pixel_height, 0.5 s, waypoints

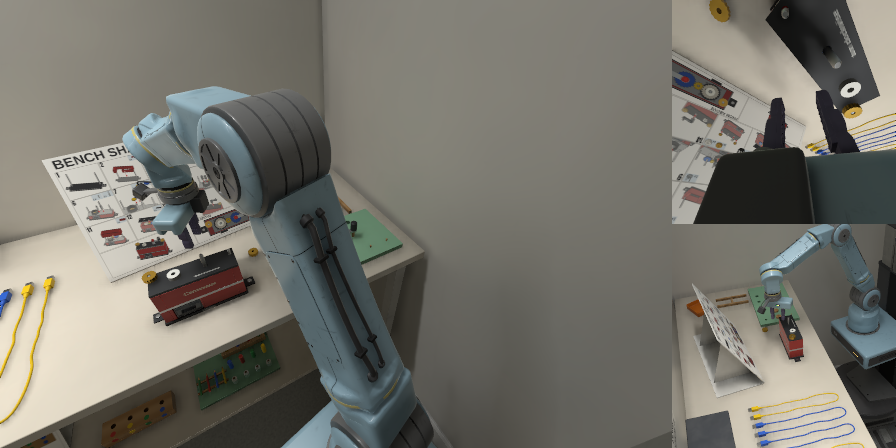R -301 398 459, 0 100 0, -1 0 -100, 32. Base. Camera 549, 0 64 77, 100 0 0

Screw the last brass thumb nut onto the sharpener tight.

R236230090501432500500 B500500500
